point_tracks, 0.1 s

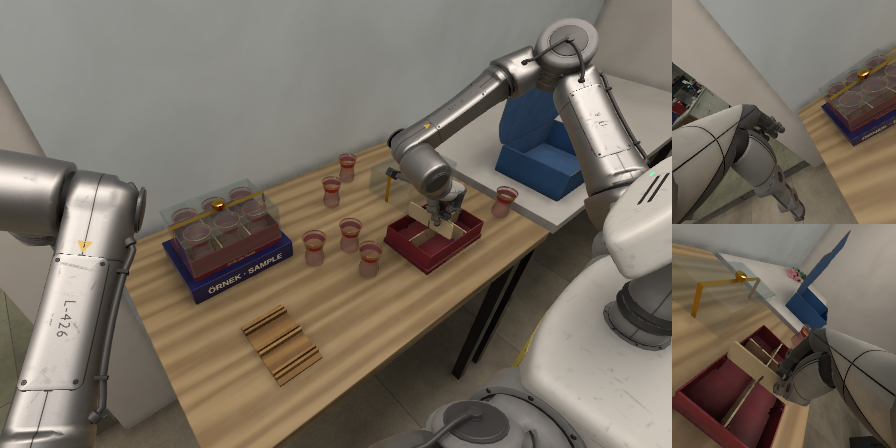R 254 -11 922, 8 75 65, 69 -51 51, 0, tips 17 43 134, 25 58 135, 7 56 135, -11 46 60. L -364 63 564, -2 76 66, 66 50 -56, 104, tips 9 10 133, 25 -112 135, 6 -113 135, -11 -113 131. Base. Camera 700, 2 -75 -66
0: (443.9, 177.7, 0.844)
1: (436.2, 220.4, 0.917)
2: (440.7, 216.3, 0.927)
3: (0.017, 0.043, 0.134)
4: (0.025, 0.058, 0.135)
5: (0.007, 0.056, 0.135)
6: (-0.011, 0.046, 0.060)
10: (55.0, 202.0, 0.486)
11: (105.6, 290.0, 0.530)
12: (81.2, 243.3, 0.599)
13: (0.009, 0.010, 0.133)
14: (0.025, -0.112, 0.135)
15: (0.006, -0.113, 0.135)
16: (-0.011, -0.113, 0.131)
base: (0.000, 0.000, 0.000)

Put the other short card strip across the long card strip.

0: (443.0, 179.8, 0.849)
1: (435.3, 222.2, 0.922)
2: (439.8, 218.1, 0.933)
3: (0.017, 0.059, 0.128)
4: (0.024, 0.052, 0.132)
5: (0.006, 0.047, 0.131)
6: (-0.011, 0.046, 0.061)
10: (55.0, 202.0, 0.486)
11: (105.6, 290.1, 0.530)
12: (81.2, 243.4, 0.599)
